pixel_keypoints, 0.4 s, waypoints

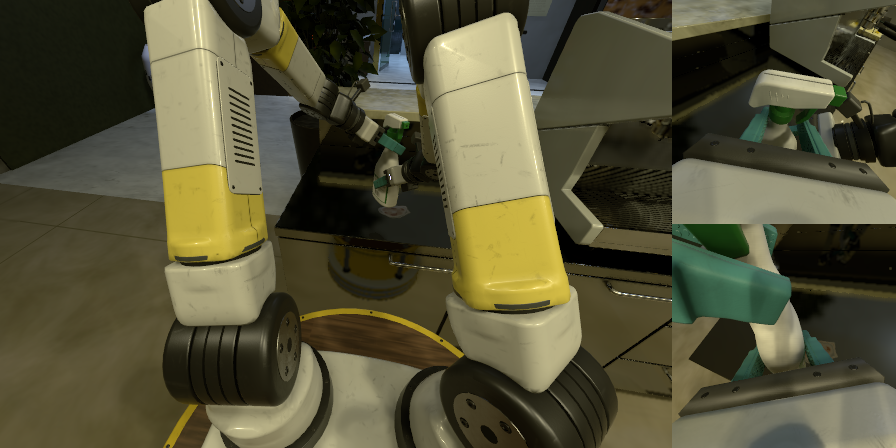R 158 -130 843, -27 4 96, 94 -22 28, 57. L 165 -222 764, 78 24 58, 34 61 -72, 48. Camera 592, 0 -77 -64

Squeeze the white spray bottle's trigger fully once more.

R570423500539439502559432498 L527353499563388502553377493
